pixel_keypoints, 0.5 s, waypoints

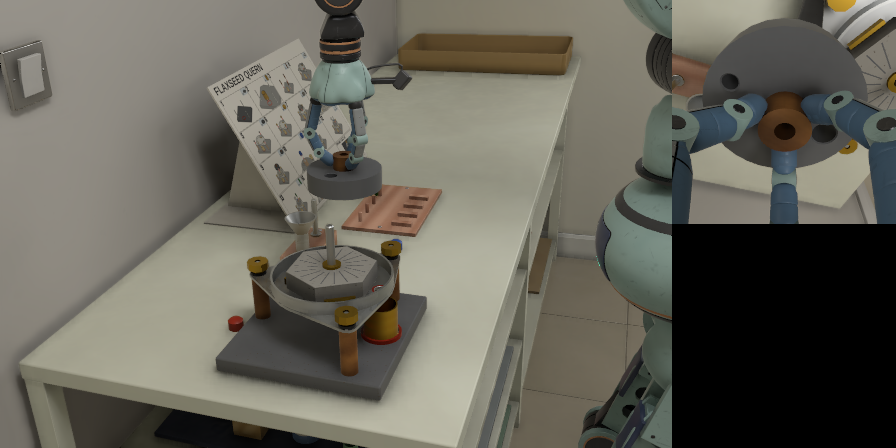R 13 -104 1198, 4 91 41, -52 37 -77, 26, tips 0 -21 146, 17 11 146, -19 11 146. Base. Camera 647, -5 -91 -41

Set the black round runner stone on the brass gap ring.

R474283460482398459476408465t500525487i471483479m529484480 B500500500
